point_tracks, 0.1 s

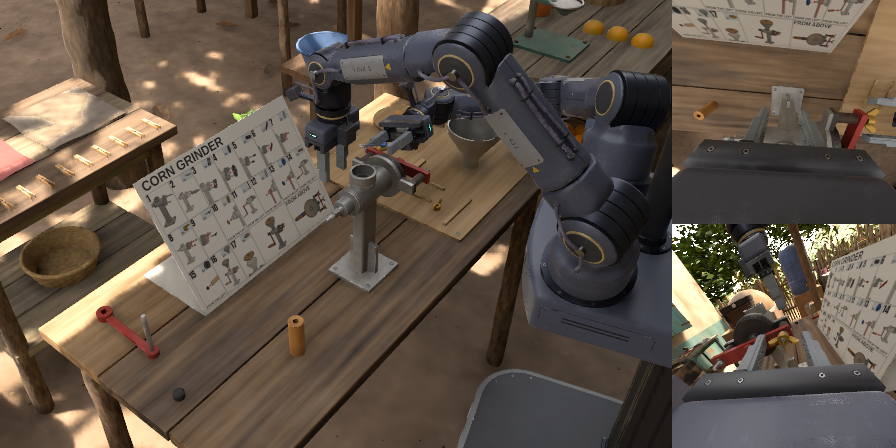R 95 -162 1508, -62 50 -60, -73 -10 67, 52. L -6 -108 1398, 1 77 64, 62 -51 60, 43. Base. Camera 1856, -1 -77 -64
0: (411.2, 123.3, 1.580)
1: (393.0, 147.3, 1.484)
2: (366.8, 146.2, 1.532)
10: (331.5, 115.4, 1.321)
11: (341.9, 160.7, 1.417)
12: (321.9, 175.5, 1.379)
base: (0.000, 0.000, 0.000)

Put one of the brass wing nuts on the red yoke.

0: (411.2, 123.3, 1.579)
1: (392.8, 147.2, 1.483)
2: (366.7, 146.2, 1.531)
10: (331.4, 115.4, 1.321)
11: (341.8, 160.7, 1.417)
12: (321.9, 175.5, 1.379)
